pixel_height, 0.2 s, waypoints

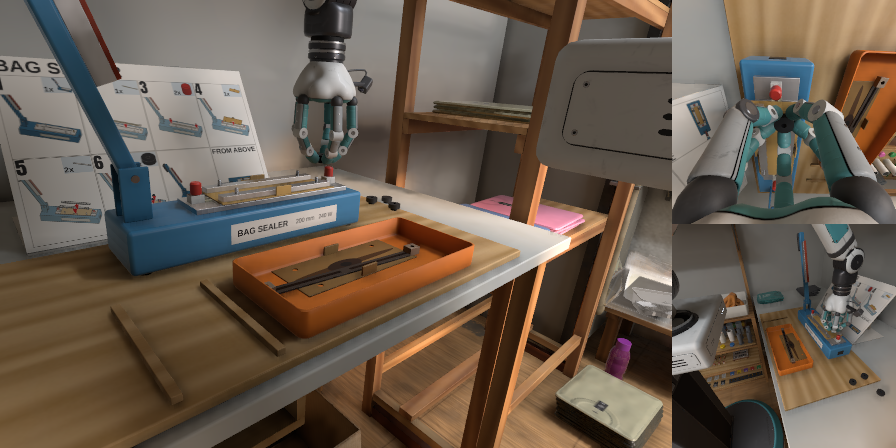R -16 125 710, 0 100 0, -18 0 -98, 18, tips 0 -17 146, 16 -6 146, 11 14 145, -10 14 146, -17 -6 146. Base. Camera 264, 2 33 94, 100 -6 0

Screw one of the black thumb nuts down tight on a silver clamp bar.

R316160131500466500485t500510495i486503493m491490493r509489493l514505493 B500500500
